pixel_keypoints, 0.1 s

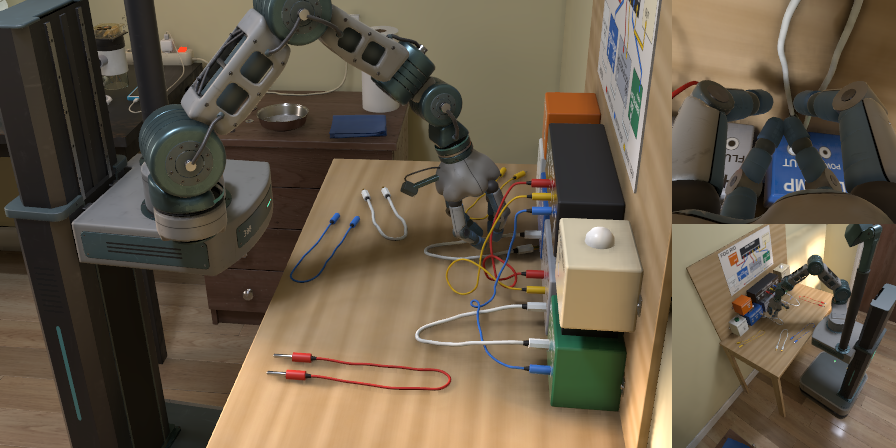R 265 12 1483, 41 80 44, 62 -59 51, 18, tips 0 -27 158, 26 0 158, 0 10 159, -11 0 159. Base. Camera 1551, -5 -88 -47

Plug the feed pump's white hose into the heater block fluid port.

R627427501647517504653506498t500512495i484500493m500484489r516500489 B500500500
